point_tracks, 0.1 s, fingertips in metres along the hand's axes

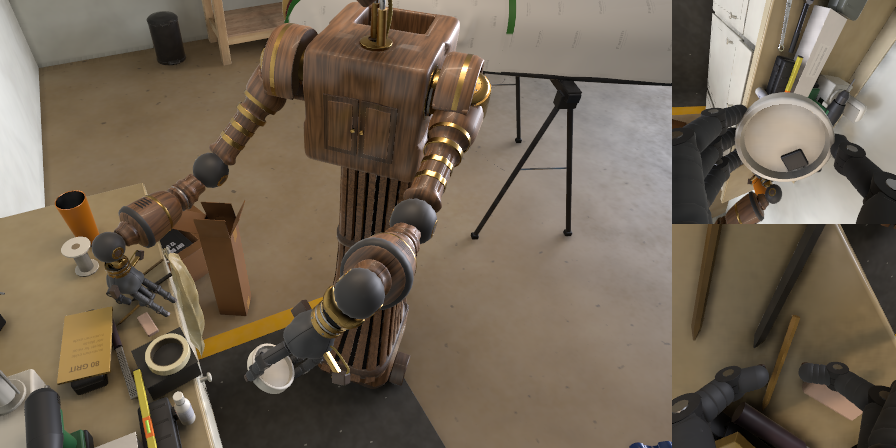R -558 224 1395, 1 72 70, 99 11 -12, 24, tips 0 -22 129, 23 103 129, 0 20 131, -23 101 131. L -107 248 869, -61 61 50, -62 2 -78, 78, tips 0 49 145, 23 -40 146, 0 -47 146, -23 -42 147. Camera 1165, 1 -71 -70
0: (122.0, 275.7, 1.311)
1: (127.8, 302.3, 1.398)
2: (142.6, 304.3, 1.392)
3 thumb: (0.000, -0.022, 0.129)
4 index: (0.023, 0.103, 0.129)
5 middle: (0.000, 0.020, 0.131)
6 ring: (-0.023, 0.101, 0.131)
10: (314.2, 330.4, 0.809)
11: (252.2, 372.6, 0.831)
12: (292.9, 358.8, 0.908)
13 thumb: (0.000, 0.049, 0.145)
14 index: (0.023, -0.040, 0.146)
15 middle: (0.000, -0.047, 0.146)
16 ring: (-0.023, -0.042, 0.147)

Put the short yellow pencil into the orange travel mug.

0: (122.8, 278.4, 1.322)
1: (128.5, 304.6, 1.409)
2: (143.2, 306.6, 1.403)
3 thumb: (0.000, -0.021, 0.129)
6 ring: (-0.023, 0.103, 0.129)
10: (314.3, 330.1, 0.809)
11: (255.5, 371.4, 0.836)
12: (290.0, 359.8, 0.901)
13 thumb: (0.000, -0.003, 0.129)
14 index: (0.023, -0.011, 0.140)
15 middle: (0.000, -0.017, 0.143)
16 ring: (-0.023, -0.012, 0.141)
